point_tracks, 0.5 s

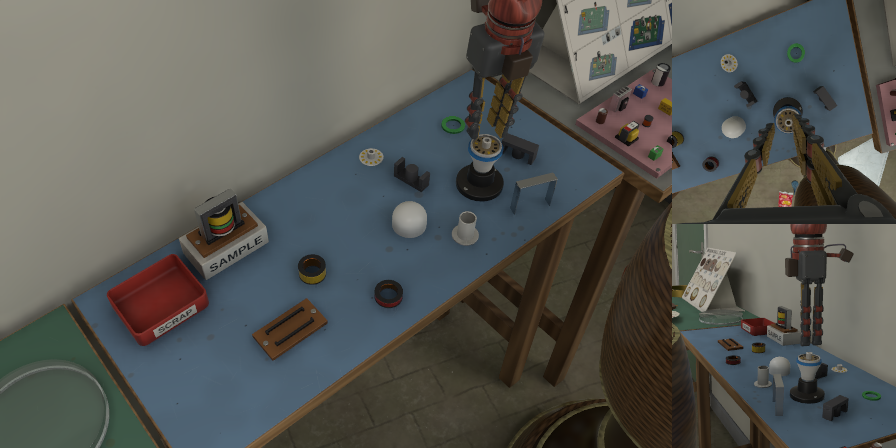R 233 -157 1136, 0 60 80, 93 -29 22, 30. Camera 927, -3 -64 -77
0: (499.7, 61.2, 1.040)
1: (471.2, 125.8, 1.130)
2: (500.0, 117.3, 1.142)

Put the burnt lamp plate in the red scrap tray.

0: (501.0, 63.2, 1.057)
1: (475.1, 128.7, 1.145)
2: (503.8, 120.3, 1.155)
